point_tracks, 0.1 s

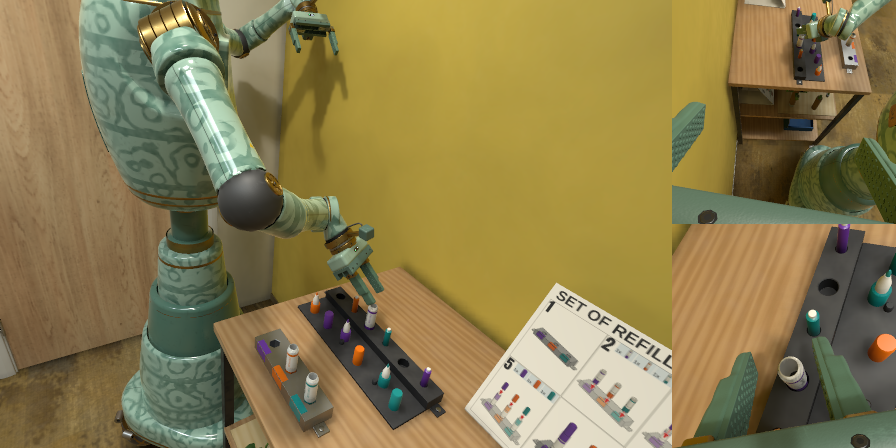R 84 154 842, 53 84 8, -45 37 -81, 42. L -56 -526 1137, 25 92 -29, -91 12 -40, 110. Base. Camera 636, 12 -88 -46
0: (343.9, 246.9, 0.832)
1: (377.6, 285.1, 0.867)
2: (367.3, 299.3, 0.817)
10: (307.3, 17.4, 1.172)
11: (295.7, 46.4, 1.111)
12: (336.0, 49.3, 1.163)
base: (0.000, 0.000, 0.000)

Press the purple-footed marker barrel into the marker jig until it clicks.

0: (343.7, 247.0, 0.833)
1: (377.5, 285.1, 0.867)
2: (367.3, 299.3, 0.817)
10: (307.1, 17.3, 1.172)
11: (295.5, 46.3, 1.111)
12: (335.8, 49.2, 1.162)
